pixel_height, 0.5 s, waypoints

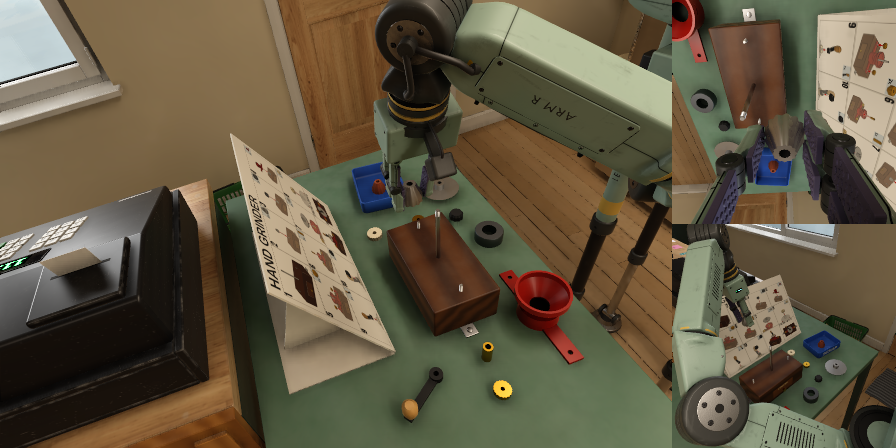R 37 377 444, -6 97 24, -98 -1 -22, 32. Base. Camera 672, -12 69 72, 98 17 0

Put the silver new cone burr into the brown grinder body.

R437192231501508499468
